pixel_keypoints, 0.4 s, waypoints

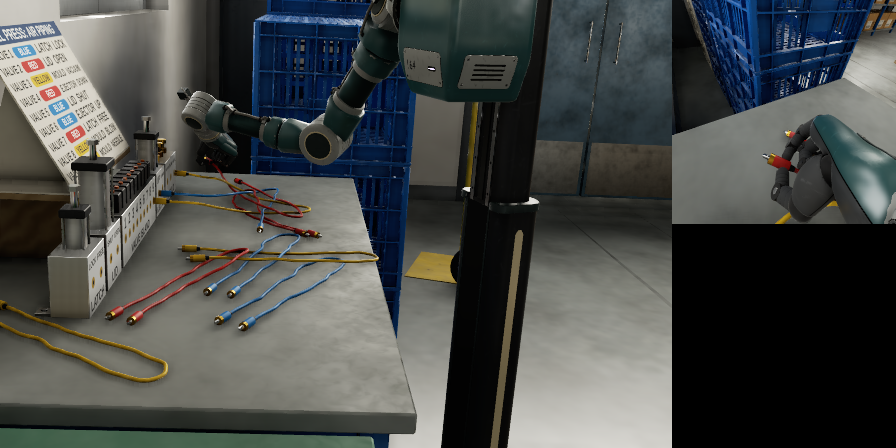R -326 -151 1990, -40 70 59, 73 -14 67, 2, tips 17 34 106, 18 58 108, 6 45 63, -10 42 56, -22 42 51. Base. Camera 492, 5 -96 -28

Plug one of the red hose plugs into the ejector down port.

R394358473369416461372416460t502516491i503485491m500500500r500501500l500500500
